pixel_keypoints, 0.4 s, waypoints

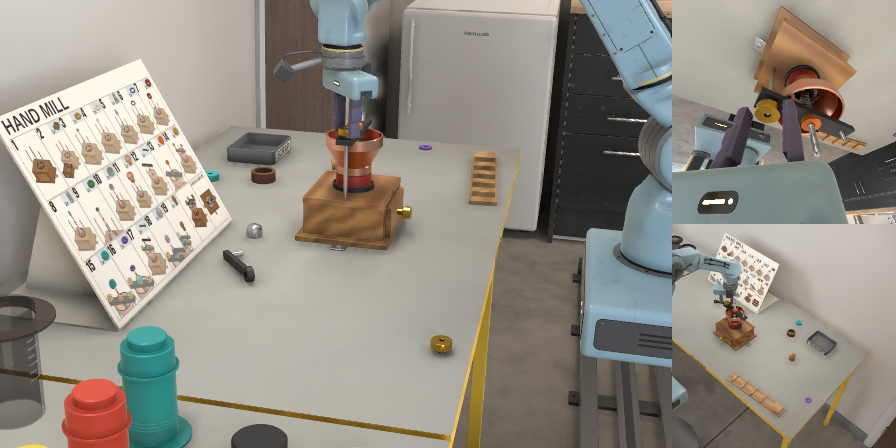R 8 -156 1467, -2 94 35, -45 -32 83, 37. Base. Camera 1312, 2 -94 -35

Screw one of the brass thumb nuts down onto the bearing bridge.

R500236492517354506480351480 B500500500
